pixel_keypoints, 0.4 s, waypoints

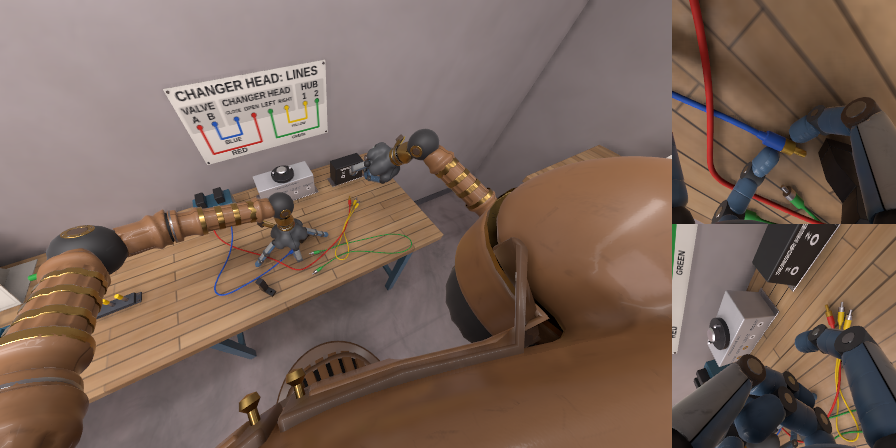R 96 -198 859, -51 7 86, 15 99 1, 0, tips 0 26 138, 30 0 179, 0 -22 95, -30 0 179. L -171 108 916, 0 58 81, -47 -72 52, 23, tips 0 21 162, 146 0 157, 0 -21 162, -145 0 159. Base. Camera 808, 0 -58 -81

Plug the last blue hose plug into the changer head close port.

R545408500t500509485i499500500m500500508r500500500 L453514500457534497459542504t500496500i500499500m500504500r498500498 B500500500
